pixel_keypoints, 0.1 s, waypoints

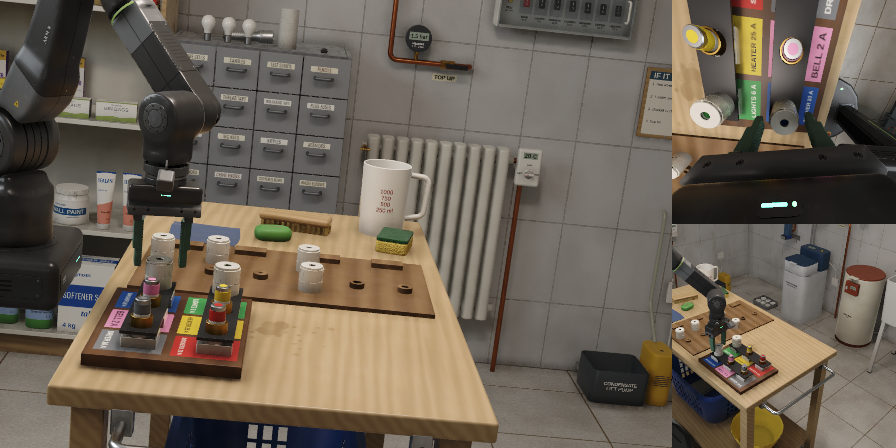R -274 53 1746, -11 96 24, -97 -5 -24, 58. Base. Camera 1447, 10 -96 -24

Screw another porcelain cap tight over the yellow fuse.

R335425501 B500500500
